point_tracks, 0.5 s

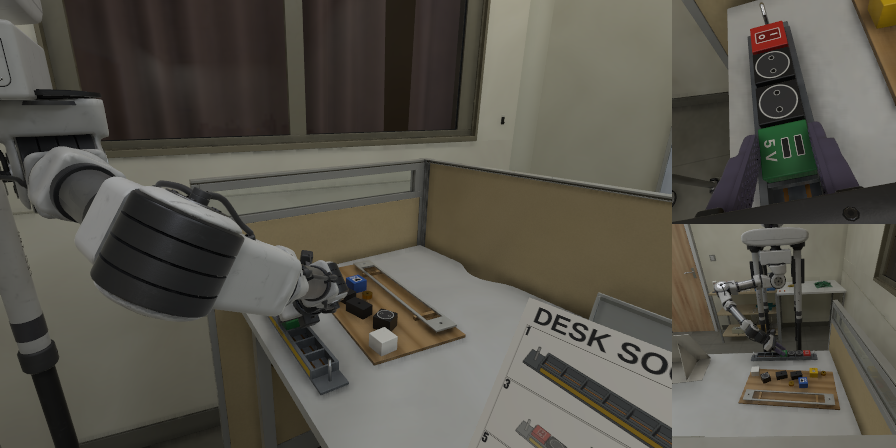R -98 199 813, -35 43 83, 88 -14 45, 41. Base. Camera 480, -1 -96 -29
0: (306.7, 299.1, 0.714)
1: (277.9, 316.4, 0.800)
2: (303.6, 309.4, 0.827)
base: (0.000, 0.000, 0.000)

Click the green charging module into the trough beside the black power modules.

0: (306.4, 303.8, 0.717)
1: (279.9, 320.3, 0.805)
2: (301.3, 314.4, 0.828)
